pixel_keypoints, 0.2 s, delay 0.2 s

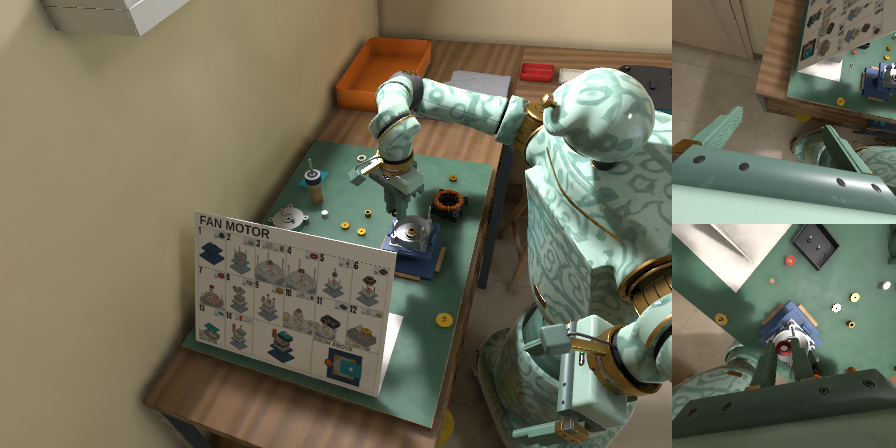R 127 -28 984, 11 69 71, -62 -51 59, 20. L 247 210 590, -37 49 79, 36 -70 61, 110. Base. Camera 1728, -11 -69 -72

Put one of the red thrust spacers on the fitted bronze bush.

R574399526579471527568459522 L771709500 B500500500
